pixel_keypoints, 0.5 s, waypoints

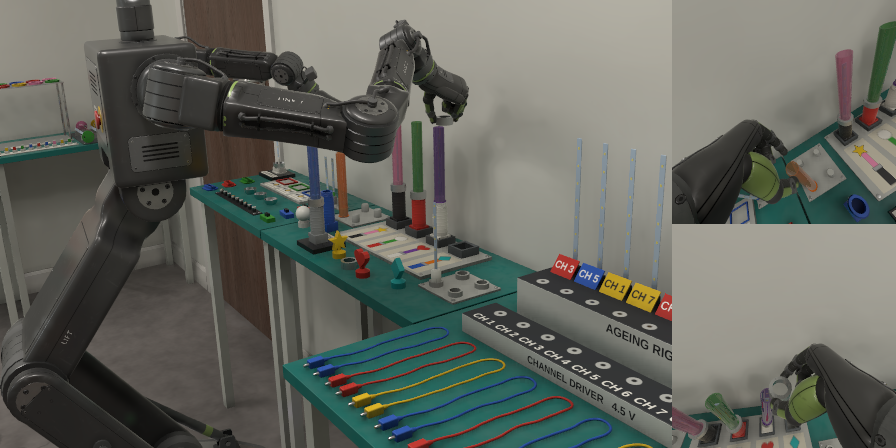R 227 -224 1653, 1 68 74, 100 -7 5, 17, tips 15 25 124, 16 70 125, 6 45 63, -10 42 56, -22 42 51. L 10 -201 1952, 14 98 12, -91 18 -38, 21, tips 15 -21 125, 16 -71 126, 6 -43 75, -10 -40 66, -21 -39 60. Base. Camera 1352, -6 -95 -31

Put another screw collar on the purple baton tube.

R608271512596341511605339512t501514497i502486497m500500500r500500500l500500500 L496305500t500500500i500500500m500500500r500500500l500500500 B500500500
